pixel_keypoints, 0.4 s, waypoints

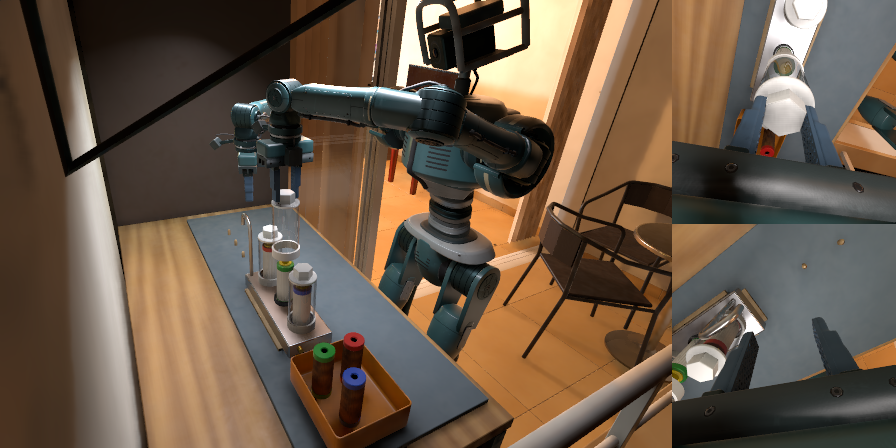R -241 -88 1094, -6 90 44, -18 -44 88, 56. L -111 -66 868, -6 90 44, 82 -21 53, 35. Base. Camera 671, 7 -89 -44

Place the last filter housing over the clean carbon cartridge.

R411389500 L449422537453495525445498547 B500500500
